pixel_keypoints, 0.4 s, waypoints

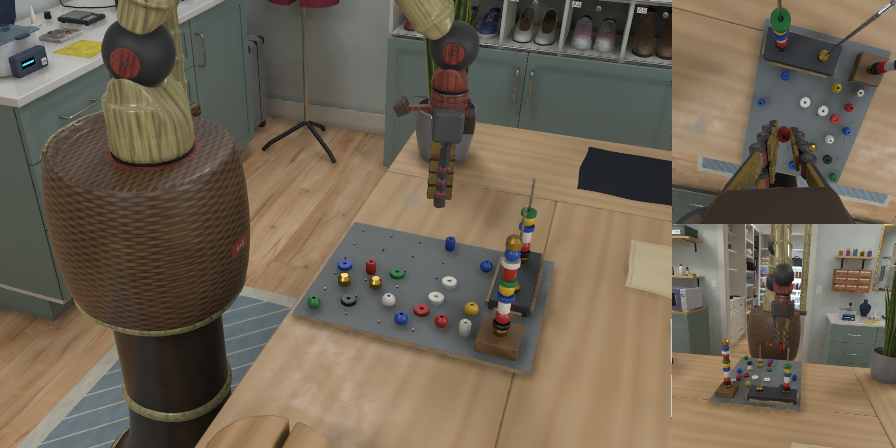R 192 -57 1324, -1 84 54, -9 53 -84, 18. Base. Camera 833, 0 -85 -53

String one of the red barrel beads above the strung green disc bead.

R696300452687390452685401458 B500500500
